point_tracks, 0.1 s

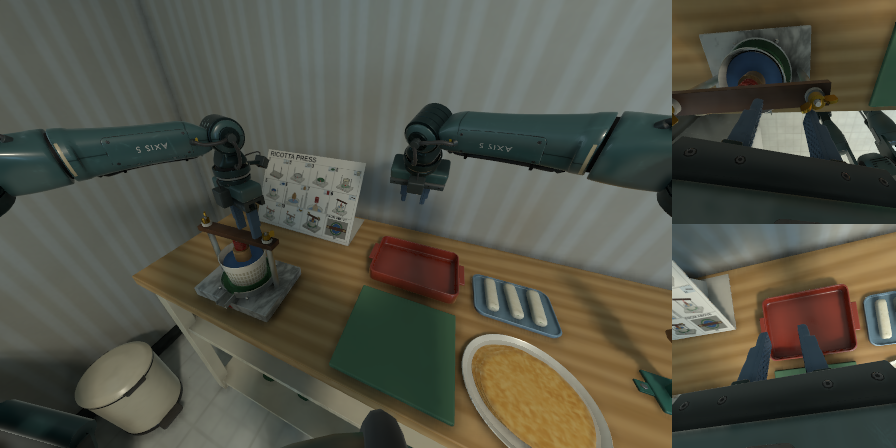R 193 -67 560, 18 45 88, 93 21 -30, 34. L -205 9 524, 1 82 57, 78 35 -52, 51. Base. Head 10 34. Camera 1392, 0 -83 -56
0: (419.6, 163.5, 0.455)
1: (401.3, 194.2, 0.568)
2: (423.6, 198.0, 0.552)
10: (234.2, 178.9, 0.456)
11: (256.6, 232.5, 0.506)
12: (239.1, 221.7, 0.542)
base: (0.000, 0.000, 0.000)
head: (0.167, 0.600)

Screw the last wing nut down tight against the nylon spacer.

0: (419.3, 163.5, 0.455)
1: (401.1, 194.2, 0.569)
2: (423.4, 198.0, 0.552)
10: (239.6, 175.1, 0.473)
11: (259.8, 227.7, 0.522)
12: (243.8, 216.9, 0.559)
